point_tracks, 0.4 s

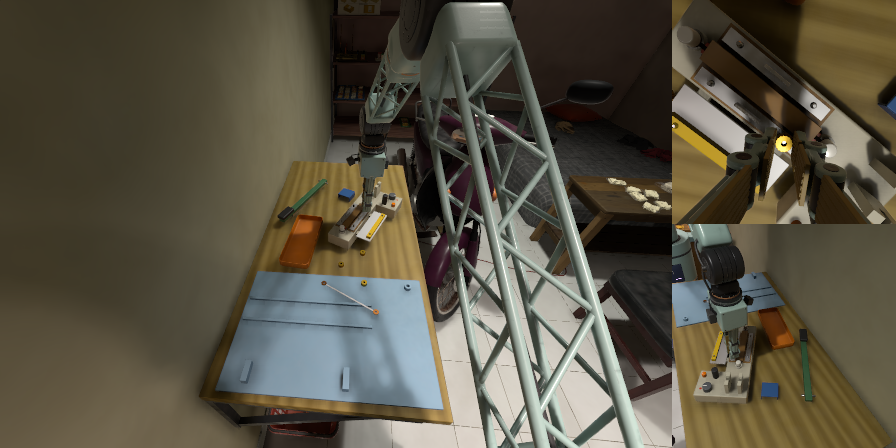R 123 -79 1071, 0 74 68, -2 -68 74, 20. Camera 760, 0 -74 -68
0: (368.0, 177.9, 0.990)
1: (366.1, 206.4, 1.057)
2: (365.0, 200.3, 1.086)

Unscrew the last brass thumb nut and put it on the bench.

0: (368.1, 178.0, 0.990)
1: (368.3, 205.2, 1.063)
2: (362.9, 201.5, 1.080)
